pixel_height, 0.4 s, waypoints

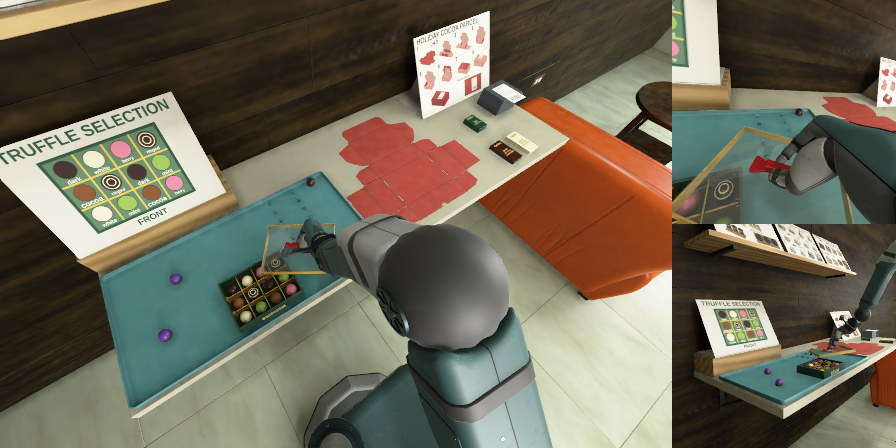R -103 699 370, -48 88 3, 10 1 100, 2, tips 15 35 124, 16 58 125, 7 45 63. Base. Head 55 58. Camera 797, 0 85 53, 100 0 0

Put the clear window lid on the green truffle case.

R298243098500501500498t502514495i503486495m500500500 B612512630 E499500
